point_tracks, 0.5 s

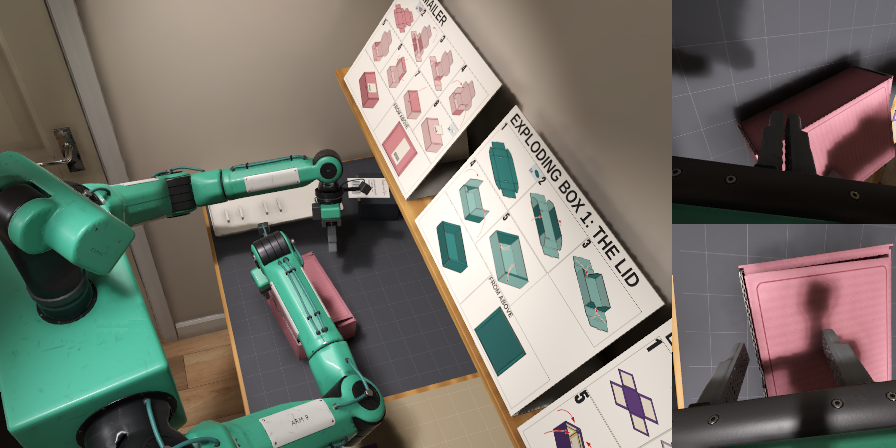R -131 148 1489, 0 43 90, 87 -45 21, 70. L -8 56 1568, 6 93 35, 4 35 -93, 4. Base. Camera 1335, 4 -65 -76
0: (275.6, 266.4, 1.380)
1: (263.4, 294.0, 1.479)
2: (296.7, 276.1, 1.498)
10: (328.9, 200.1, 1.525)
11: (332.0, 247.0, 1.557)
12: (331.6, 243.4, 1.579)
base: (0.000, 0.000, 0.000)

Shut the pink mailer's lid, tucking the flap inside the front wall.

0: (280.3, 269.9, 1.399)
1: (261.8, 298.4, 1.489)
2: (295.4, 283.3, 1.517)
10: (325.1, 177.8, 1.541)
11: (328.3, 220.8, 1.598)
12: (334.6, 213.5, 1.622)
